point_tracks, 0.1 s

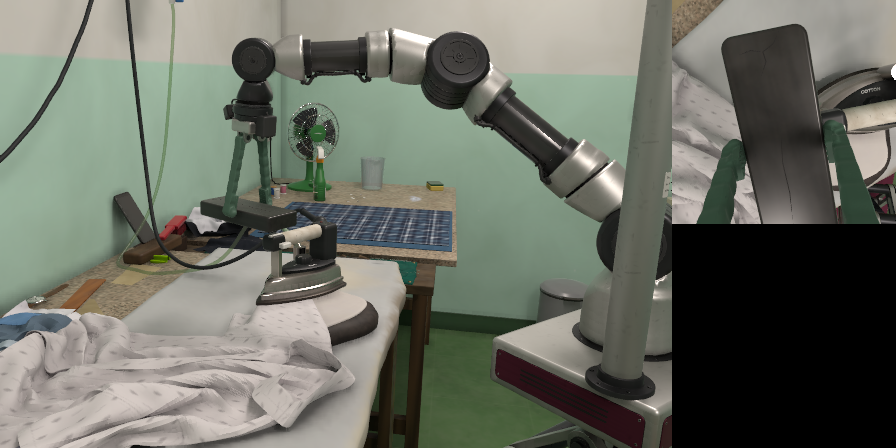R -162 -35 1091, -9 95 30, 62 -18 76, 74. Camera 474, 2 -97 -24
0: (250.5, 139.7, 1.055)
1: (228.1, 208.3, 1.055)
2: (265.4, 200.3, 1.127)

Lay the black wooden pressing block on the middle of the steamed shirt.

0: (235.0, 149.4, 1.008)
1: (214.5, 221.0, 1.011)
2: (248.7, 212.2, 1.077)
